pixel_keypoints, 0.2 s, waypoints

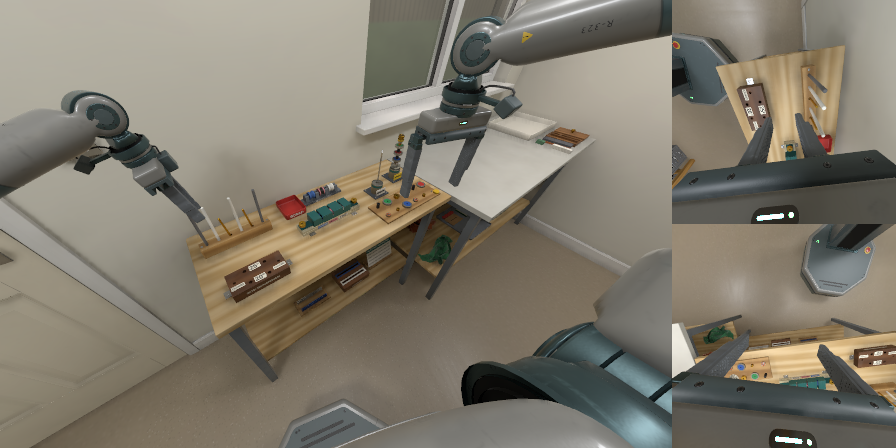R 224 -91 530, 0 72 70, -95 23 -23, 128. L -368 -32 588, 19 61 77, -58 -56 59, 42. Camera 629, 0 -71 -70

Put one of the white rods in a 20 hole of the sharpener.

R611366500618433500566450499 L327401556355449543359467546
